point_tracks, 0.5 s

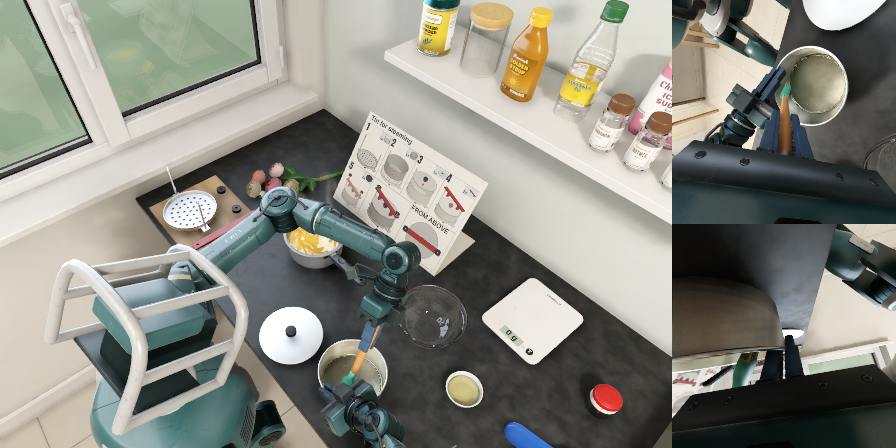R -21 369 1053, -52 -5 85, -76 47 -44, 5. L 66 253 1004, -30 89 33, 57 -10 81, 13. Base. Camera 1091, 1 -67 -75
0: (355.7, 410.2, 0.950)
1: (329.8, 385.9, 1.058)
2: (321.1, 393.0, 1.047)
10: (385.5, 294.8, 0.965)
11: (370.3, 340.4, 1.018)
12: (362.1, 345.2, 0.990)
base: (0.000, 0.000, 0.000)

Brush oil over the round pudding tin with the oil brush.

0: (356.2, 409.5, 0.952)
1: (329.2, 385.9, 1.058)
2: (322.2, 391.6, 1.049)
10: (376.5, 296.6, 0.931)
11: (366.9, 337.2, 1.001)
12: (361.2, 341.9, 0.987)
